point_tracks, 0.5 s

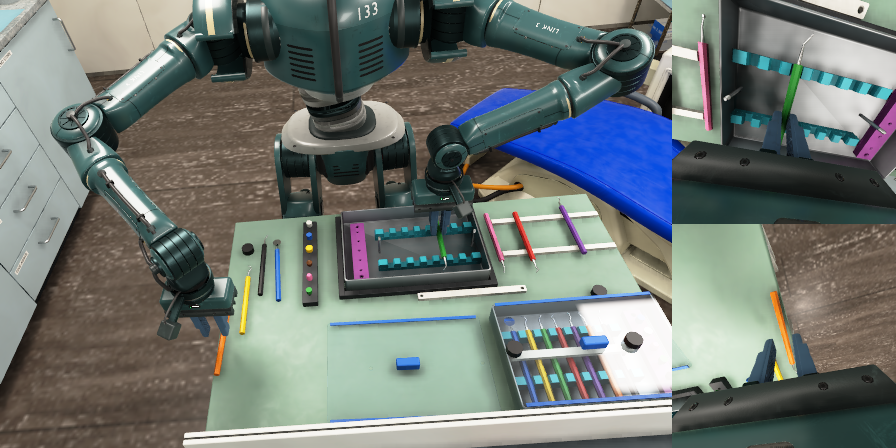R -216 186 873, 8 68 73, -100 5 7, 25. L 211 8 1007, 8 68 73, -100 8 3, 9. Base. Camera 1647, -8 -69 -72
0: (194.2, 288.0, 0.786)
1: (226.2, 326.9, 0.871)
2: (201.7, 327.9, 0.874)
10: (441.9, 183.7, 0.920)
11: (430.4, 227.5, 1.008)
12: (444.5, 226.4, 1.007)
base: (0.000, 0.000, 0.000)

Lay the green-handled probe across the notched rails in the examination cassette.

0: (197.4, 294.0, 0.795)
1: (228.7, 331.9, 0.881)
2: (204.4, 333.0, 0.884)
10: (441.4, 187.5, 0.927)
11: (432.1, 231.0, 1.014)
12: (441.9, 230.3, 1.013)
